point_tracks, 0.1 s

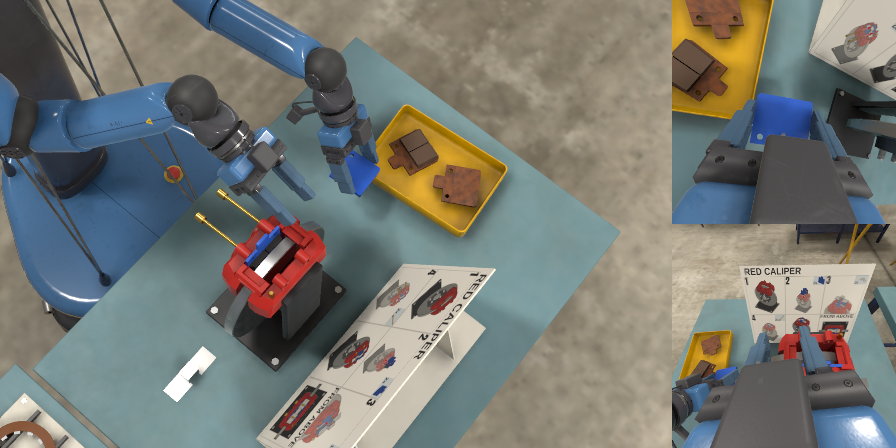R -62 -28 1485, 66 68 31, -53 72 -44, 44. L 41 -95 1768, 27 73 62, -50 66 -56, 78. Base. Camera 1716, 4 -36 -93
0: (240.3, 149.3, 1.448)
1: (305.9, 189.8, 1.499)
2: (283.0, 219.4, 1.471)
10: (340.0, 118.1, 1.693)
11: (344.3, 187.9, 1.741)
12: (370.6, 154.1, 1.795)
base: (0.000, 0.000, 0.000)

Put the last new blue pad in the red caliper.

0: (255.2, 141.9, 1.475)
1: (323.6, 179.2, 1.516)
2: (303.3, 207.8, 1.484)
10: (376.6, 108.9, 1.670)
11: (371.4, 179.1, 1.716)
12: (394.7, 152.6, 1.772)
